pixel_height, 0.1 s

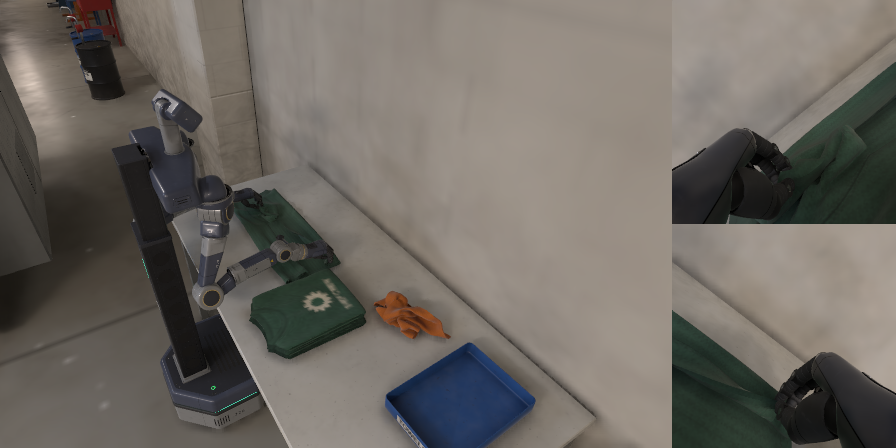R -51 1201 1417, 40 89 24, 76 -46 45, 0, tips 17 50 120, 19 61 126, 4 55 124, -12 52 121, -27 54 109. L -377 1193 1784, 47 85 23, -77 52 -37, 0, tips 17 -48 121, 22 -62 126, 4 -56 124, -12 -54 122, -28 -56 110. Base. Camera 1231, 0 59 81, 100 1 0

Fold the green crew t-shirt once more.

R325257029500500500500t503521488i500478491m500493497r500500500l500500500 L257206037500500500501t502477487i497521492m501506497r500500500l500500500 B500500500
